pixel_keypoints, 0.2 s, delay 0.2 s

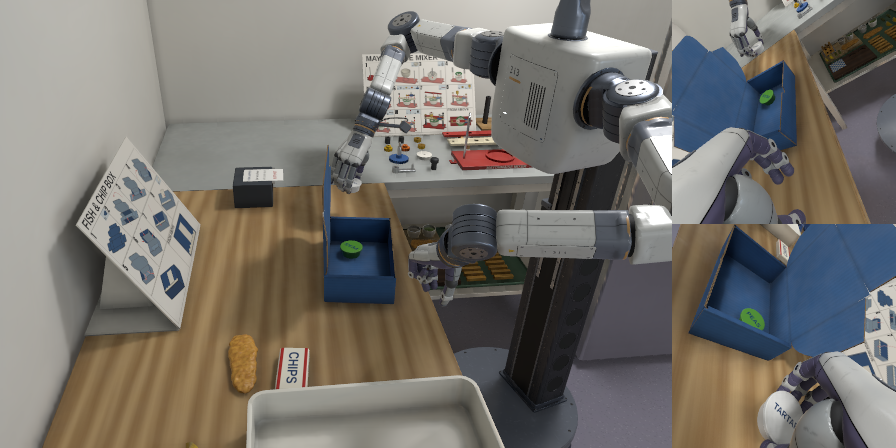R 43 -108 1531, -14 82 56, -46 45 -77, 45, tips 15 16 124, 21 75 125, 4 76 125, -12 70 121, -28 90 109. L 190 127 1067, -1 86 51, 35 48 -80, 34, tips 15 -22 124, 23 -72 125, 6 -71 125, -10 -40 66, -22 -39 59. Base. Camera 797, 1 -86 -51

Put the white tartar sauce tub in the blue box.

R542401452535456450531469454t501510498i500493499m500496499r500500500l500500500 L606520500606614498591586502t500500500i500500500m500500499r500500500l500500500 B500500500
